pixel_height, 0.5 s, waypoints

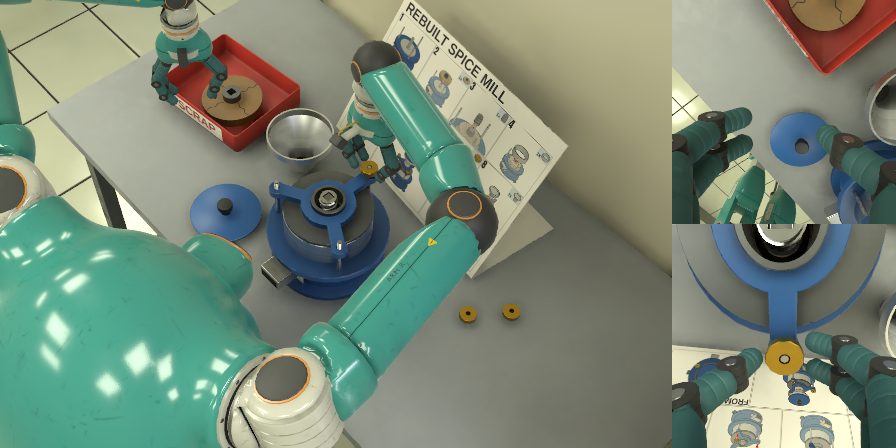R 69 1211 960, 0 100 0, -68 0 73, 32, tips 0 -25 146, 12 24 147, -12 24 147. L -236 1180 1095, 0 100 1, 100 0 7, 49, tips 0 34 145, 12 -32 147, -12 -32 146. Base. Camera 1382, 1 82 57, 100 -1 0

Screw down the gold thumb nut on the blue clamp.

R369164172500370500501t500500500i500500500m500500500 L191091203500500500501t500500500i500500499m500500500 B500500500
